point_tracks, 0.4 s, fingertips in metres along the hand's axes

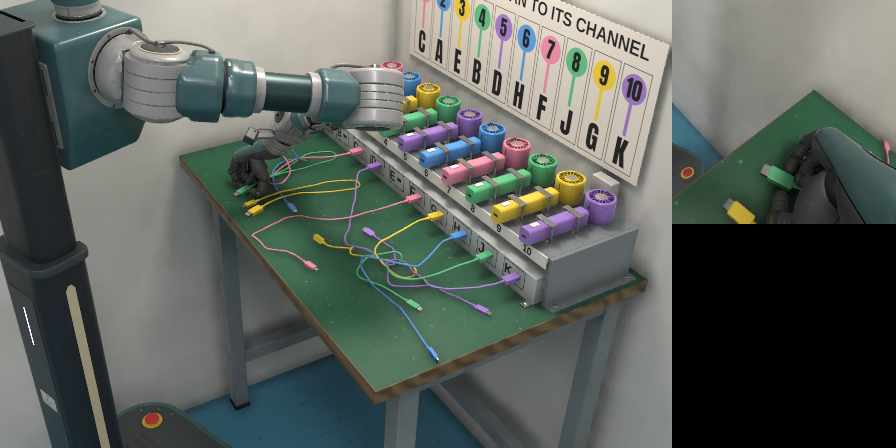R -189 -64 1727, -12 91 40, -73 -36 58, 10, tips 17 29 106, 18 65 107, 7 43 74, -10 40 66, -21 39 59. Base. Camera 892, 0 -83 -55
0: (250.9, 139.4, 1.679)
1: (251.0, 195.4, 1.718)
2: (241.5, 190.6, 1.735)
3 thumb: (0.017, 0.029, 0.106)
4 index: (0.018, 0.065, 0.107)
5 middle: (0.007, 0.043, 0.074)
6 ring: (-0.010, 0.040, 0.066)
7 little: (-0.021, 0.039, 0.059)
base: (0.000, 0.000, 0.000)

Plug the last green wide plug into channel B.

0: (251.7, 140.6, 1.681)
1: (251.0, 196.0, 1.722)
2: (243.6, 192.3, 1.736)
3 thumb: (0.017, 0.034, 0.106)
4 index: (0.018, 0.061, 0.108)
